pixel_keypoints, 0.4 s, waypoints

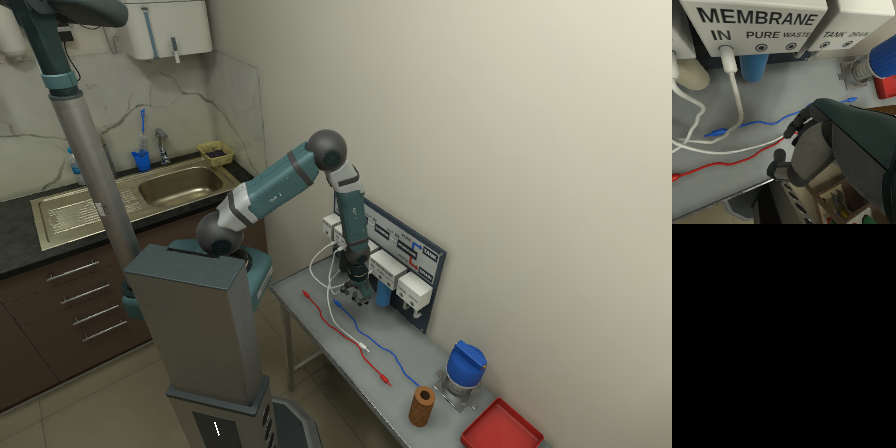R 46 255 1292, -55 54 64, 78 60 16, 11, tips 18 28 106, 17 66 108, 6 43 74. Base. Camera 1933, 3 -81 -59

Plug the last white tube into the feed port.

R540601517515633488524638499i500500500m500500500 B499500500
